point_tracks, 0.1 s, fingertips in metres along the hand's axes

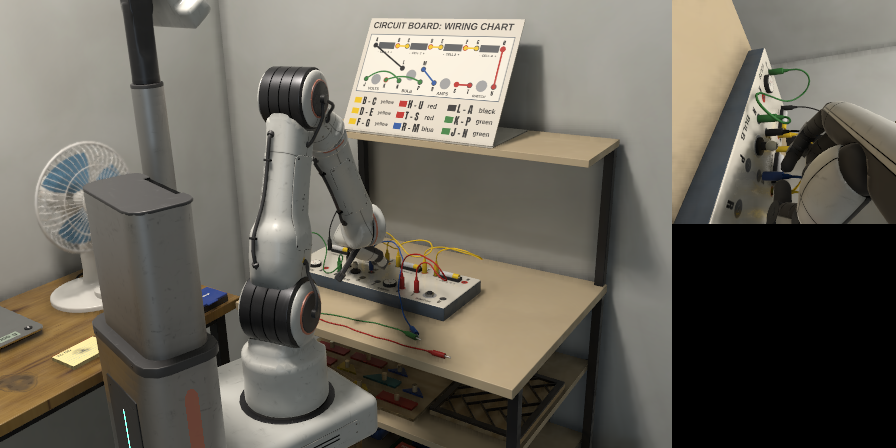R 95 89 1821, 52 46 72, -61 -39 69, 4, tips 23 48 155, 25 84 157, 10 64 91, -14 61 80, -31 59 73. Camera 1519, -5 -94 -34
0: (348.9, 237.0, 1.734)
1: (376.4, 260.6, 1.813)
2: (370.0, 256.5, 1.829)
3 thumb: (0.023, 0.048, 0.155)
4 index: (0.025, 0.084, 0.157)
5 middle: (0.010, 0.064, 0.091)
6 ring: (-0.014, 0.061, 0.080)
7 little: (-0.031, 0.059, 0.073)

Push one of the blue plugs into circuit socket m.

0: (348.9, 236.9, 1.735)
1: (375.8, 260.1, 1.814)
2: (370.6, 256.7, 1.828)
3 thumb: (0.024, 0.052, 0.155)
4 index: (0.025, 0.081, 0.157)
5 middle: (0.009, 0.062, 0.106)
6 ring: (-0.014, 0.057, 0.093)
7 little: (-0.029, 0.055, 0.085)
